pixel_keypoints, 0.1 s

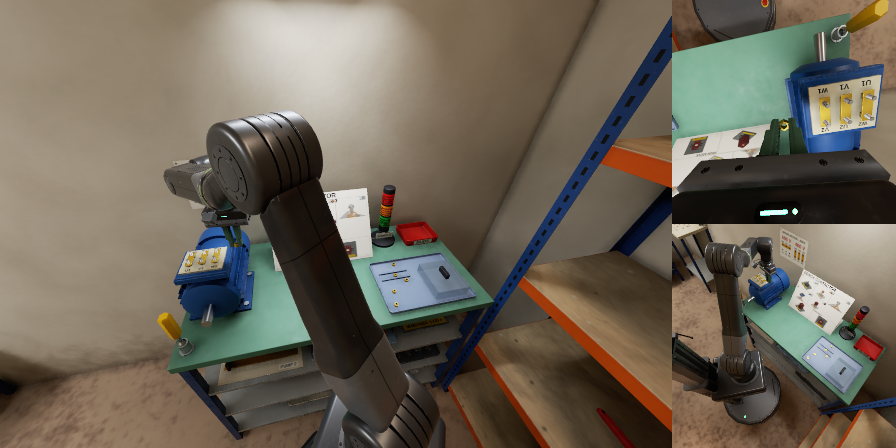R -296 53 706, 0 81 59, -99 7 -10, 12. Base. Camera 739, 0 -81 -59

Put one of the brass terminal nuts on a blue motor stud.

R365470492381521495374524490 B500500500
